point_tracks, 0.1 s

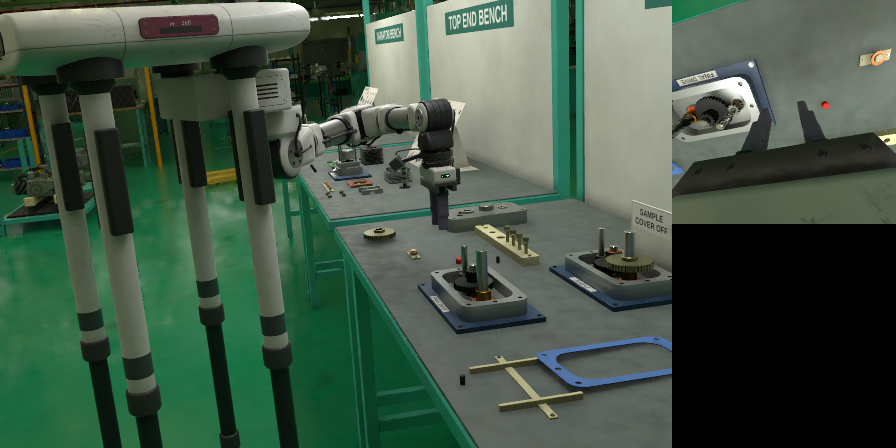R 221 -5 1487, 9 97 23, -15 -21 97, 38. Base. Camera 1309, -9 -97 -23
0: (435.9, 164.6, 1.460)
1: (443.1, 223.4, 1.460)
2: (435.1, 217.7, 1.515)
base: (0.000, 0.000, 0.000)

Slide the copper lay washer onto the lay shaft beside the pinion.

0: (427.5, 168.5, 1.512)
1: (434.3, 225.3, 1.512)
2: (426.9, 219.7, 1.567)
